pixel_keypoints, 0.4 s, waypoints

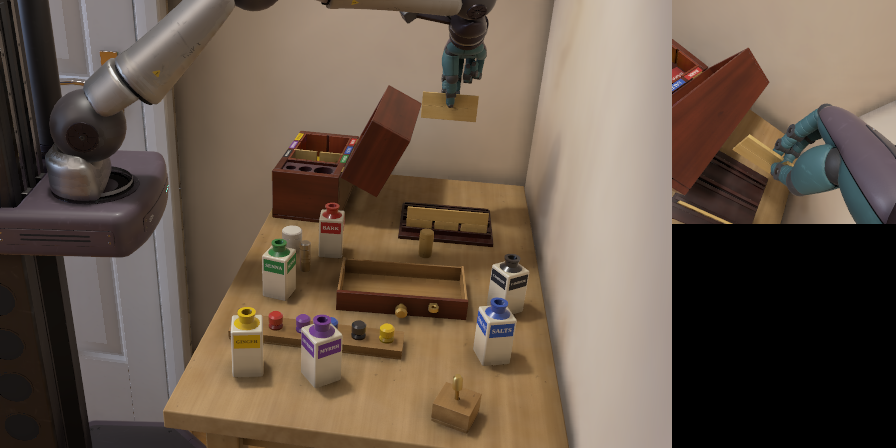R 213 -233 1381, -3 89 45, 14 -45 88, 0, tips 15 39 124, 23 53 125, 6 52 125, -10 42 56, -22 42 51. Base. Camera 667, 3 -89 -45

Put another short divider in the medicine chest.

R584173531579271529580267529t502516494i499494497m500491495r500500500l500500500 B500500500
